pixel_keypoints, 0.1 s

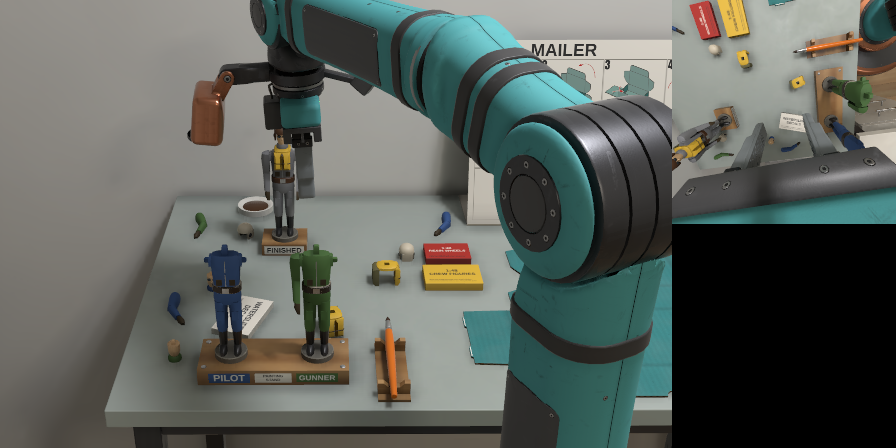R -40 -59 1205, 6 88 47, 7 47 -88, 51. Base. Camera 718, 0 -89 -46

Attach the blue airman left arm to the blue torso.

R492288545499396543505428546 B500500500
